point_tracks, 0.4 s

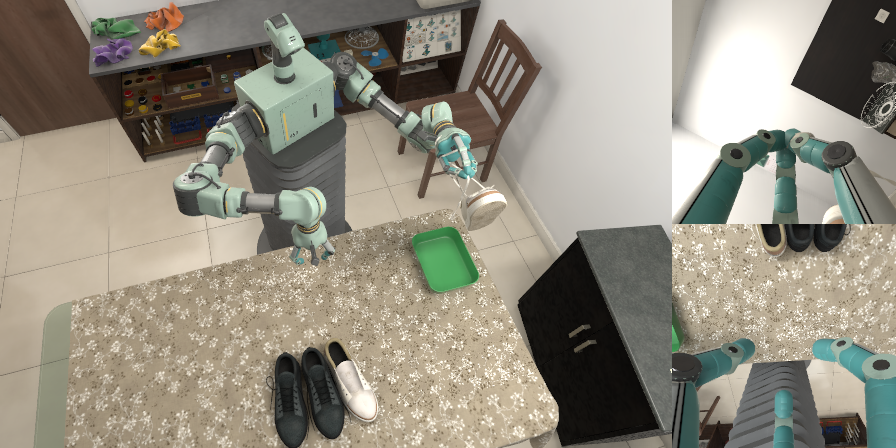R -70 80 1224, 0 53 85, -95 -27 17, 58, tips 0 -38 147, 32 19 147, -32 18 147. L 320 -128 1047, 15 72 -68, -78 51 37, 0, tips 0 7 149, 4 -2 148, -6 -1 148. Base. Camera 1564, -1 -52 -85
0: (308.0, 229.6, 1.122)
1: (323.3, 255.0, 1.217)
2: (297.5, 247.4, 1.230)
3: (0.000, -0.038, 0.147)
4: (0.032, 0.019, 0.147)
5: (-0.032, 0.018, 0.147)
10: (449.8, 141.4, 1.129)
11: (462.3, 172.7, 1.051)
12: (469.7, 168.1, 1.044)
13: (0.000, 0.007, 0.149)
14: (0.004, -0.002, 0.148)
15: (-0.006, -0.001, 0.148)
base: (0.000, 0.000, 0.000)

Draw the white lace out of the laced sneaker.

0: (307.6, 230.1, 1.122)
1: (323.2, 255.5, 1.217)
2: (296.8, 247.7, 1.230)
4: (0.033, 0.019, 0.147)
5: (-0.033, 0.019, 0.147)
10: (449.6, 140.9, 1.126)
11: (454.9, 176.9, 1.056)
12: (477.3, 162.9, 1.034)
13: (0.000, -0.022, 0.129)
14: (-0.028, 0.017, 0.118)
15: (0.027, 0.016, 0.118)
